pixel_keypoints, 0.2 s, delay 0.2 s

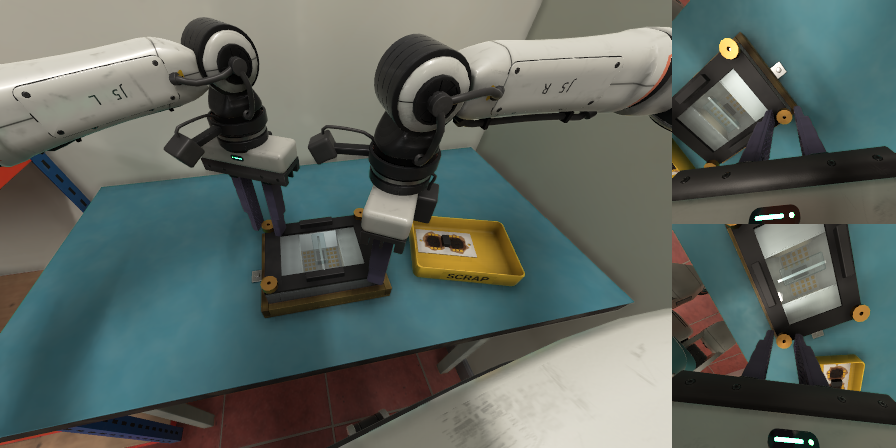R 68 63 398, 0 69 73, 33 -69 65, 34. L -121 1 457, 0 68 73, -95 -22 21, 33. Base. Camera 406, 0 -68 -73

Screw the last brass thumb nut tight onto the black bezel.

R554476498534567527550551475 L416415499416504476449495523 B500500500
